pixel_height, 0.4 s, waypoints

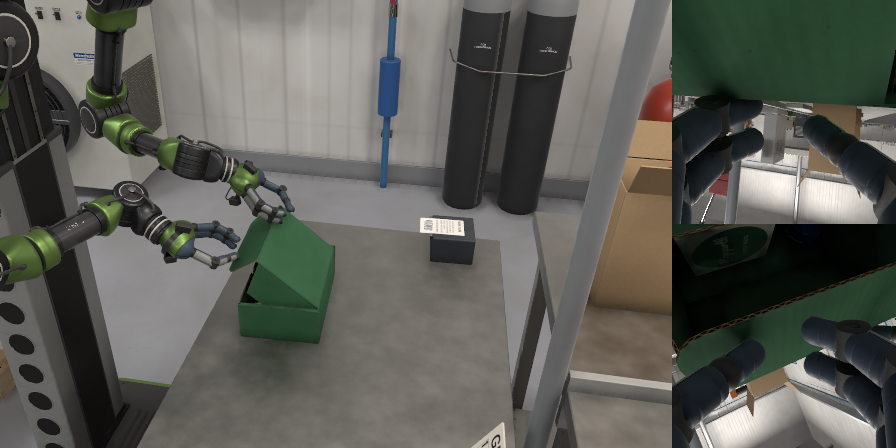R -217 760 1138, 89 38 27, -17 -29 94, 22, tips 0 -20 145, 12 19 146, -12 19 146. L -111 726 1246, 77 47 -44, 49 0 87, 23, tips 0 20 146, 12 -21 148, -12 -19 146. Base. Camera 943, 1 52 85, 100 -1 0

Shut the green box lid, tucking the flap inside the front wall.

R243259152500498500501t500499500i500500500m500499500 L280212207500501500499t500500500i500502499m500500500 B500500500
